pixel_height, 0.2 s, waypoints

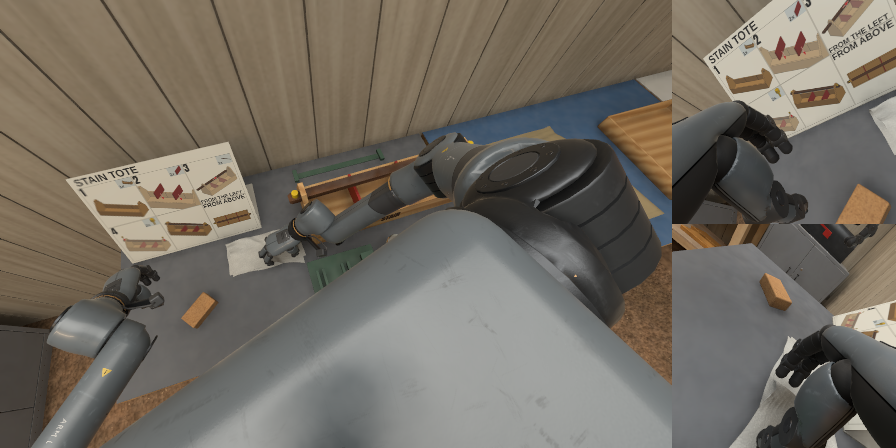R -173 806 276, -13 99 -3, -95 -13 -29, 55, tips 16 6 123, 26 78 125, 6 78 124, -13 40 66. L -433 650 140, 1 100 1, 53 0 -85, 46, tips 17 -16 123, 26 -78 125, 6 -78 124, -13 -40 66. Base. Head -36 64. Camera 847, 0 90 44, 100 0 0

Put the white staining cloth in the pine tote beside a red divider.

R268251048502499492445t504542491i499482496m500482495r500500497 L153290196500500500501t500500500i500499500m500500500r500500499 B500500500
